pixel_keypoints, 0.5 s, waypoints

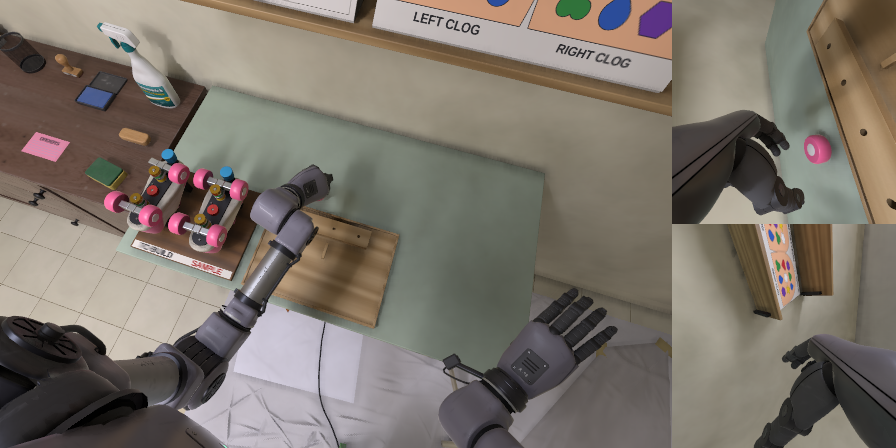R 369 165 547, 82 -18 54, 18 -82 -54, 96, tips 15 -12 123, 26 105 124, 5 106 125, -16 106 122, -40 102 103. L -75 -104 863, -26 -33 91, -95 27 -17, 55, tips 15 -12 124, 24 -82 125, 5 -82 125, -11 -40 66, -27 -38 60. Base. Head 33 69. Camera 869, 0 -36 -93

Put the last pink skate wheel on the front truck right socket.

R683689500702679500740611500t500500500m500500500r500500500 L486472545466455544496446536t500500500i500500500m500499500r500500499l500501499 E499500
